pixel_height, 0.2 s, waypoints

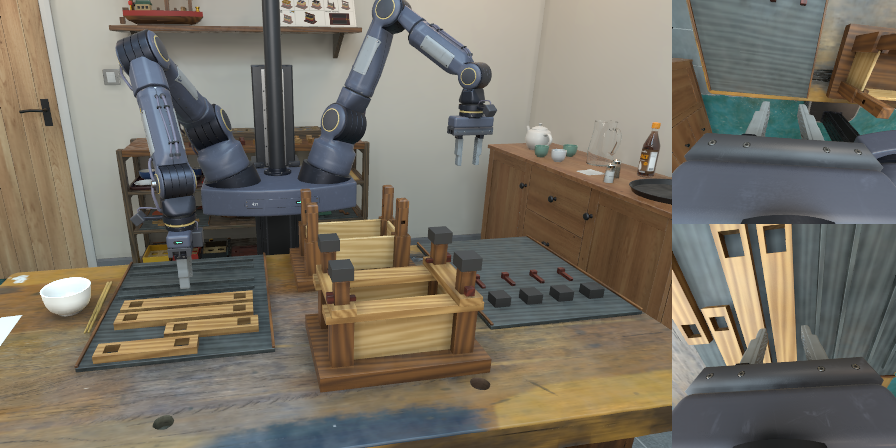R -339 479 987, 0 100 0, -18 0 98, 48. L 361 280 1306, 0 100 0, -98 0 -18, 40. Base. Camera 562, 0 34 94, 100 0 0

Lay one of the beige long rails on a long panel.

R186282070500501499501 L466159283500500500500 B500500500
